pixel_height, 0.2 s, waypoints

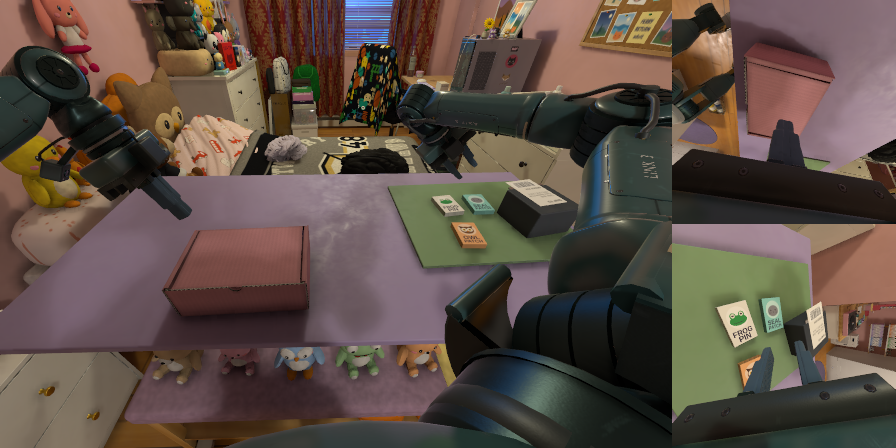R 306 287 566, 71 70 11, 69 -72 13, 31. L -258 255 351, 41 91 3, -7 0 100, 0. Base. Head -36 39. Camera 437, 0 63 78, 100 0 0

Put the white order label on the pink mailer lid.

R483166143503511485500 L180210183 B500500500
